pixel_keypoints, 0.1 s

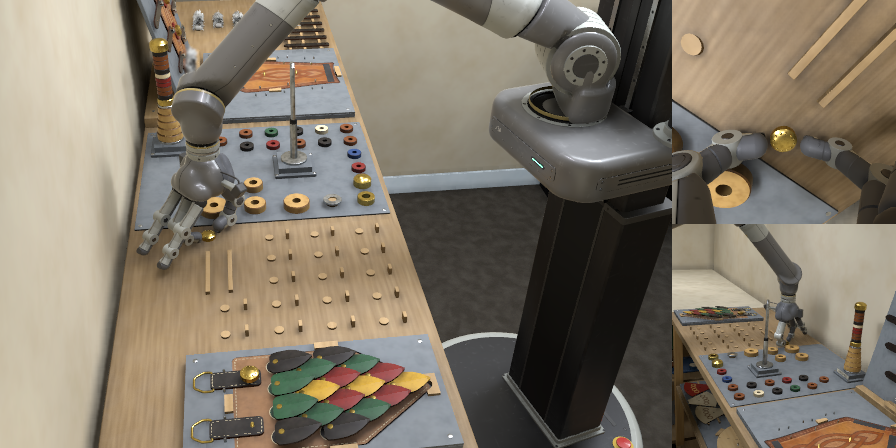R -247 20 1421, -5 83 55, -67 38 -63, 32, tips 0 -29 158, 30 124 157, 0 27 160, -30 125 157. Base. Camera 861, 2 -81 -59

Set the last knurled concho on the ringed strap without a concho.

R369434500380508498363520502t500508500i500500500m500492500r500500500 B500500500
